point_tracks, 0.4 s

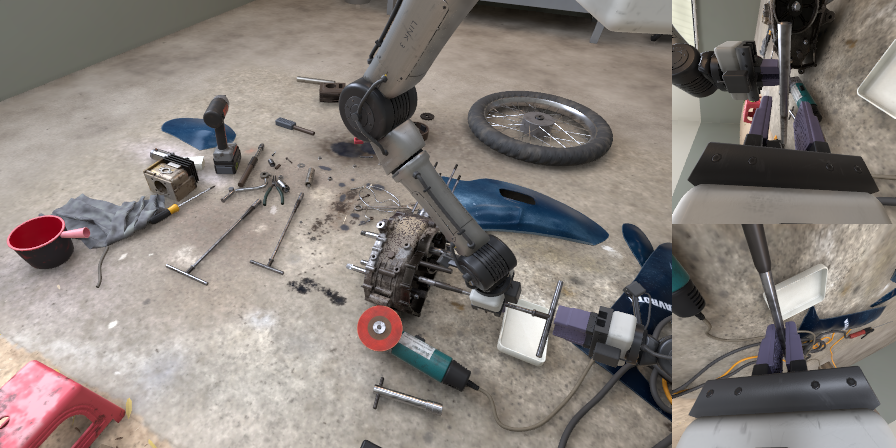R 329 159 808, 40 54 74, 46 -82 35, 8. L 424 184 738, -79 -19 58, 31 69 66, 30. Base. Camera 839, 0 -74 -68
0: (488.8, 274.7, 0.720)
1: (493.2, 306.8, 0.803)
2: (497.5, 294.6, 0.813)
10: (641.3, 345.0, 0.669)
11: (560.8, 328.1, 0.755)
12: (562.6, 314.0, 0.722)
base: (0.000, 0.000, 0.000)

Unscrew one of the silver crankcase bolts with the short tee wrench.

0: (488.5, 274.4, 0.720)
1: (493.6, 304.7, 0.805)
2: (496.7, 296.0, 0.812)
10: (647.7, 346.3, 0.664)
11: (563.8, 335.4, 0.734)
12: (570.1, 309.3, 0.733)
